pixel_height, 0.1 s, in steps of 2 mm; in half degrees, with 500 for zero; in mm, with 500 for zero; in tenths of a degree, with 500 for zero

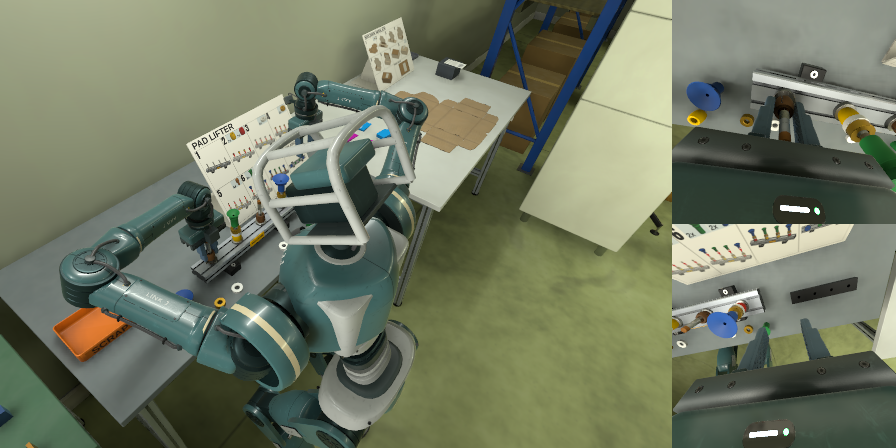R -48 692 1013, 0 100 0, 57 0 82, 46. L -293 825 684, 0 100 0, 58 0 81, 26. Base. Camera 1734, 5 71 70, 100 -7 0

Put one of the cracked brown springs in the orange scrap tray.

R304149521 L206245468500500500474 B500500500
